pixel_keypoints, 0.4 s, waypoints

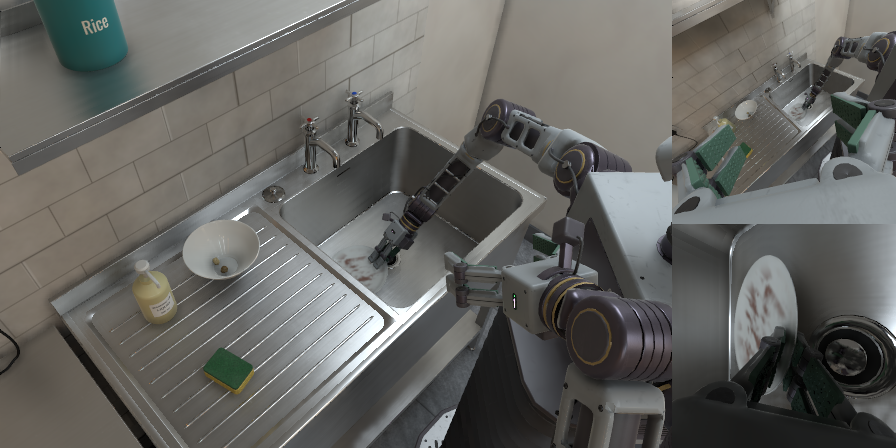R 133 117 1732, -58 74 34, 65 17 74, 9. L 203 48 701, -23 -23 94, 96 -19 19, 112. Camera 1414, 1 -66 -75

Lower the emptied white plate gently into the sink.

R563515505539556507542557503 L711603500701539500608569500
